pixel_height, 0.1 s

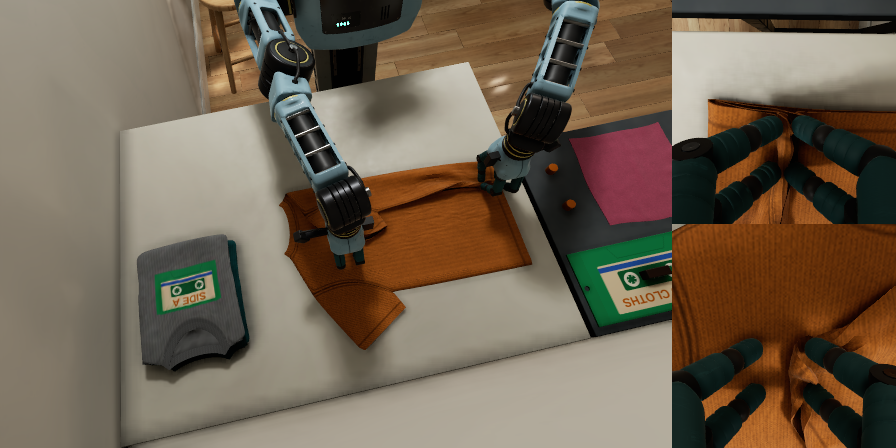R -8 730 226, 0 100 0, -22 0 98, 27, tips 19 -22 131, 19 22 131, -19 22 131, -19 -22 132. L 312 732 373, 0 100 1, 21 1 -98, 5, tips 19 13 129, 19 -8 128, -19 -9 128, -19 8 128. Base. Camera 754, -4 93 35, 100 4 0

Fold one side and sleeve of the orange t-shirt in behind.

R344246024500500500501t500500500i500500500m500500500r500499500 L491182023500500500505t500501501i500497501m500499501r500502501
